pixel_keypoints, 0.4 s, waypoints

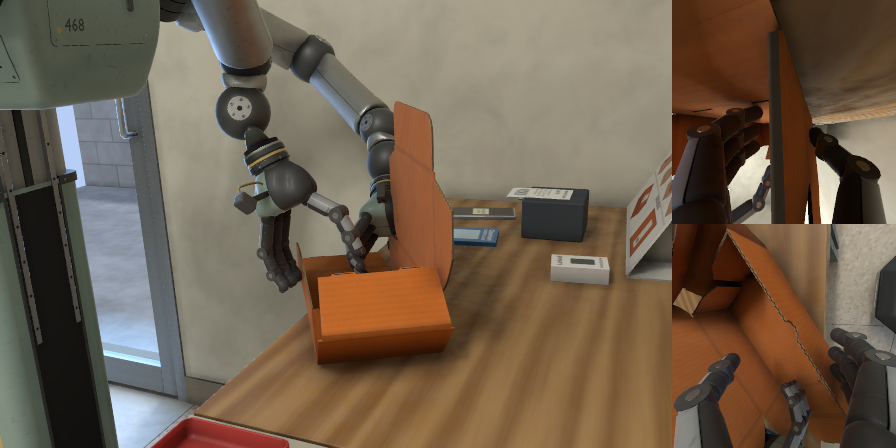R -22 52 881, 46 89 3, -77 38 51, 103, tips 0 -61 145, 23 60 146, 0 60 147, -23 63 146. L 78 67 965, -6 75 -65, 96 -12 -23, 55, tips 0 37 145, 23 -32 146, 0 -36 146, -23 -36 146. Base. Camera 1135, -5 -96 -28

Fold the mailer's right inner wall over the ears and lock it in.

R443444486521530484452582486t500499500i500501500m500500500r500494501 L546490507563575511526581508t500489498i500489502m500500500r500500500 B500500500
